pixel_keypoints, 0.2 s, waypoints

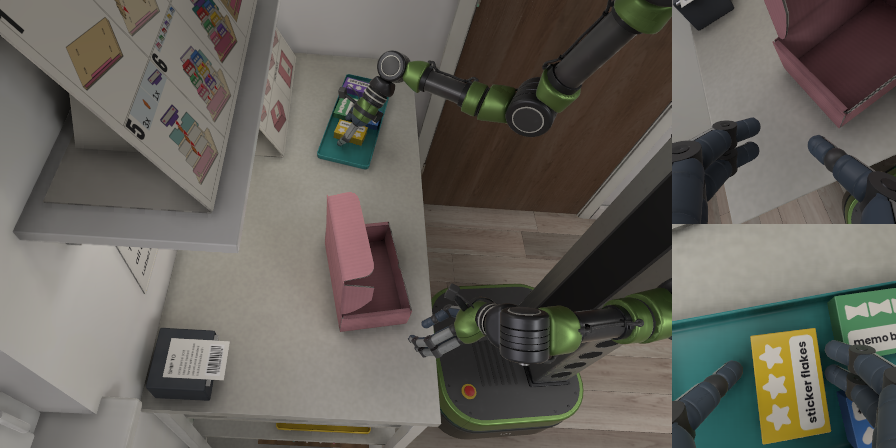R 31 -264 1376, -39 29 87, 37 -82 44, 70, tips 0 -45 146, 12 43 146, -12 43 147. L 173 214 963, -69 34 64, 45 -49 74, 41, tips 0 29 146, 12 -28 147, -12 -29 147. Base. Camera 1823, 7 -55 -83

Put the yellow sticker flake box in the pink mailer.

R529327500505373502515343498t500507500i500493500m500493500 L639640500590647498581674502t500500500i500500500m500500500 B500500500
